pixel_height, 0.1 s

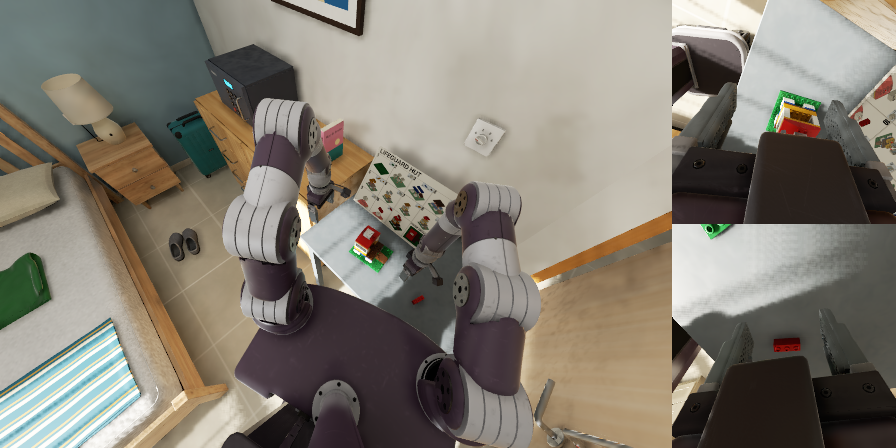R 290 832 304, -1 100 -1, 84 1 54, 72. L -50 672 485, 0 100 1, 51 -1 86, 94. Base. Camera 935, 0 85 53, 100 0 0

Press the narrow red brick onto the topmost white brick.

R418286073500509500500 L322208263500500500500 B500500500
